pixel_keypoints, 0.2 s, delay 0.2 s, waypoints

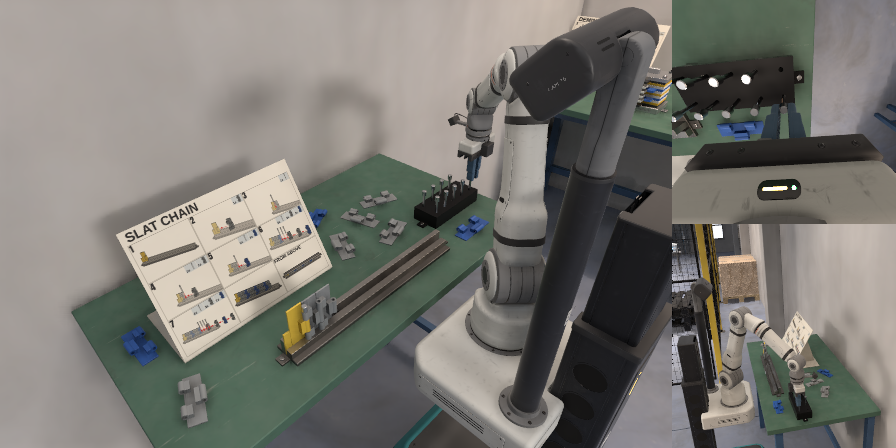R 400 -144 1342, 6 81 58, 73 -43 53, 11. Base. Camera 782, -6 -81 -58

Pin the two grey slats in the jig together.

R639367498632425500636422496 B500500499
